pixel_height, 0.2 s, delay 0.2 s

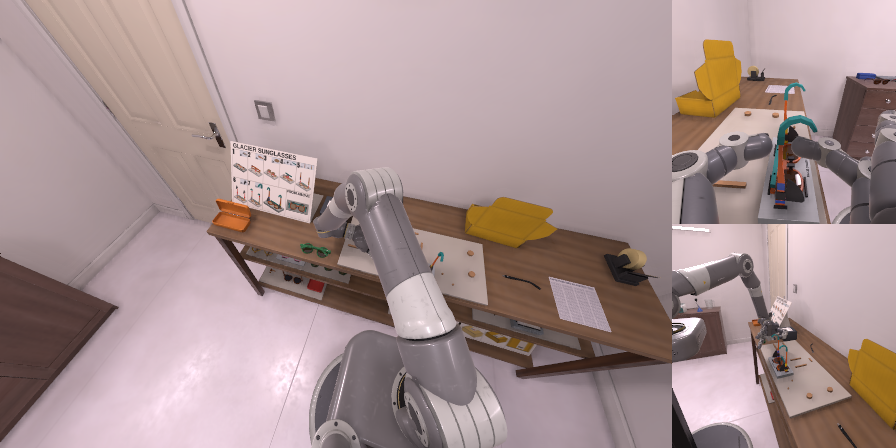R 233 717 448, 96 11 -25, -25 1 -97, 19, tips 0 -24 159, 30 109 170, 0 18 160, -30 104 172. Base. Camera 868, 0 80 61, 100 0 0

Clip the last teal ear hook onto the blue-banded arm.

R397244152500500500515t500494499i500511492m500510500r500520487 B500500500
